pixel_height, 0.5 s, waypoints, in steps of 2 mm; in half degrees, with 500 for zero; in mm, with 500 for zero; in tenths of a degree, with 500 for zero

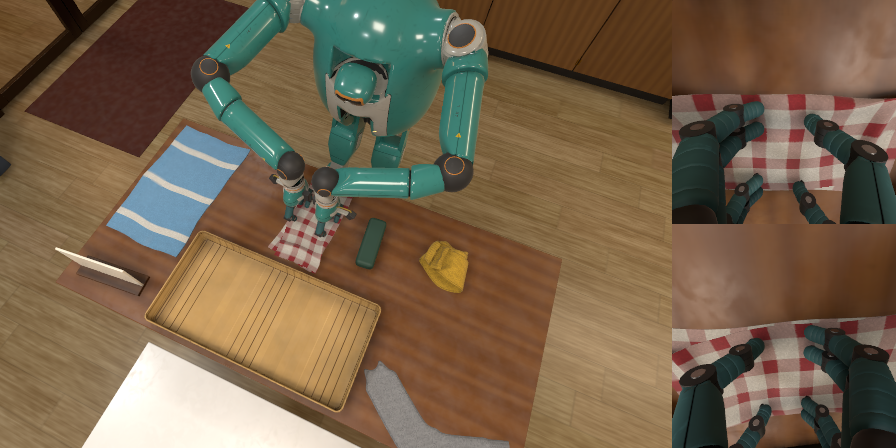R -112 1060 570, 1 100 0, 48 -1 88, 39, tips 0 -29 145, 12 28 147, -12 28 147. L -22 1060 519, 1 100 -2, -47 -1 -88, 40, tips 0 29 146, 12 -28 146, -12 -28 146. Base. Camera 1878, 0 90 44, 100 0 0

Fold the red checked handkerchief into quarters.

R298209407501500500486t500508500i500492500m500492500 L327224407500500500486t500491499i500507500m500506500 B500500500
